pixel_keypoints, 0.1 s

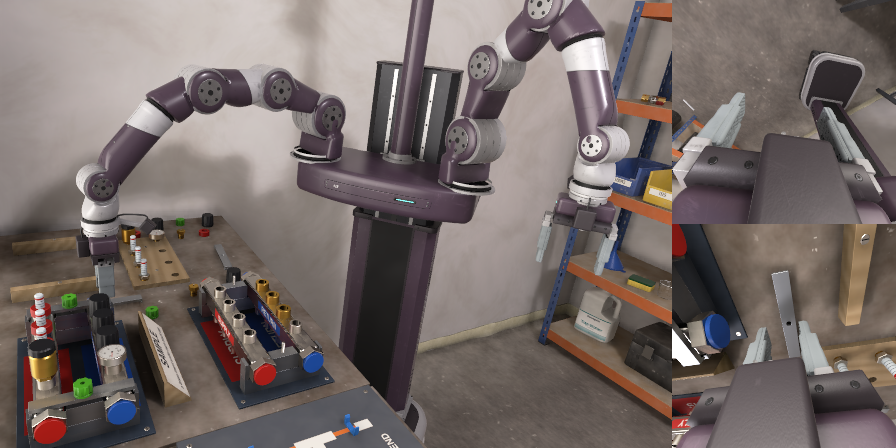R -475 129 1056, -10 93 36, -49 -36 79, 38. L 442 69 972, -10 93 36, -93 -22 29, 94. Base. Camera 600, 10 -93 -36

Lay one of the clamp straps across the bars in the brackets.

R267513501 L748464500699542500762564500 B500500500
